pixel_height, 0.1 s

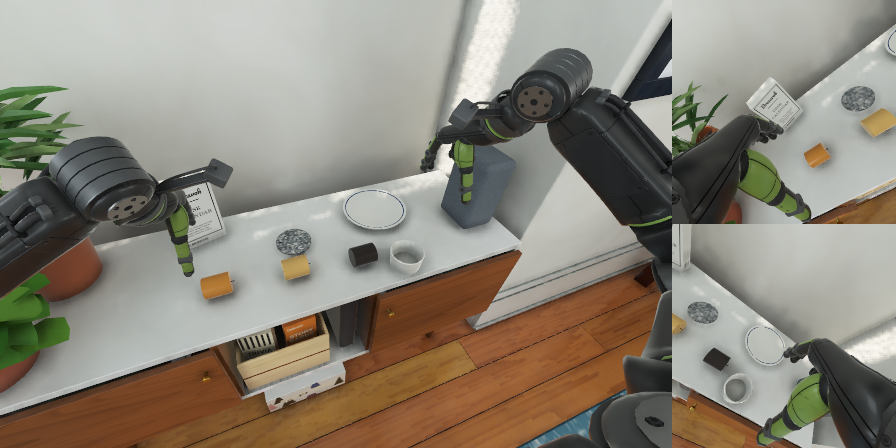R 204 316 466, 0 100 0, -35 0 94, 96, tips 15 -12 123, 23 106 124, 6 106 125, -10 40 74, -21 38 76. L -246 362 347, 0 100 0, 35 0 -94, 96, tips 15 12 123, 21 -106 124, 4 -106 125, -13 -107 122, -28 -104 102. Camera 593, 0 68 74, 100 0 0

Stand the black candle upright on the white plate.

R444179277500500500500t500500500i500500500m500500500r500500496l500501486 L187241231500500500500
